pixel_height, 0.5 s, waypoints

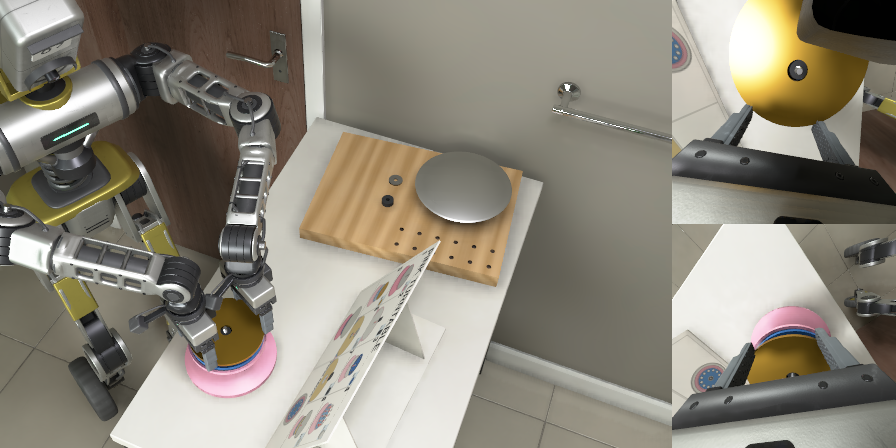R -262 1202 700, 0 100 -1, -63 1 78, 84. L -165 1203 778, 1 100 1, -63 0 78, 83. Base. Camera 1307, -1 77 64, 100 1 0

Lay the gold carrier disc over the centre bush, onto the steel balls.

R201345101501499500498 L250313100500502502498 B500500500
